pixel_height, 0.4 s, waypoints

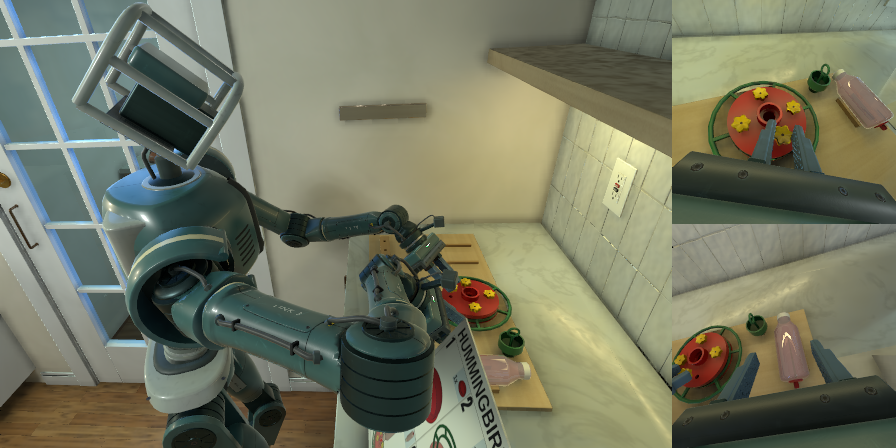R 208 552 515, 73 68 -5, -7 1 -100, 72. L 247 601 727, 63 62 -47, -60 0 -80, 24. Base. Camera 687, -3 50 87, 100 6 0

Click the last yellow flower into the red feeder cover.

R462334134 L450286074500500500489 B500500500
